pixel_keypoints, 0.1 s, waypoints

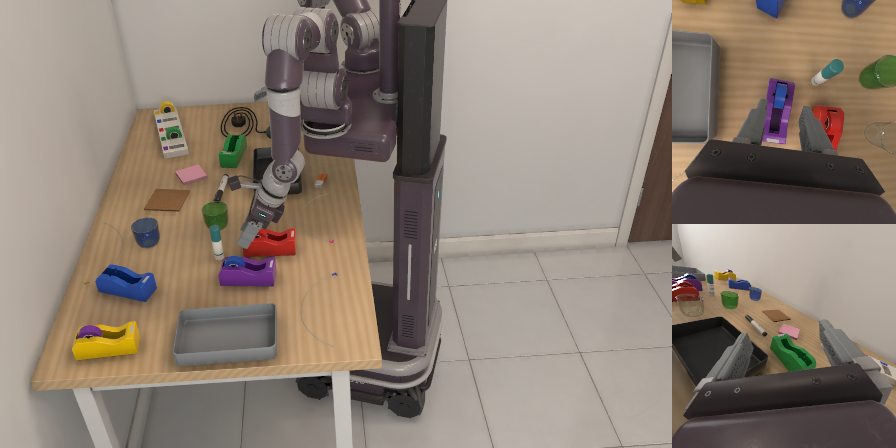R -208 -362 2146, -73 48 -49, -65 -70 29, 94. L -213 26 1647, -48 69 54, 5 -59 81, 46. Base. Camera 1895, -4 -81 -59

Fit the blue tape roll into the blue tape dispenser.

R461301500 L431463497412505497407530497 B500500500
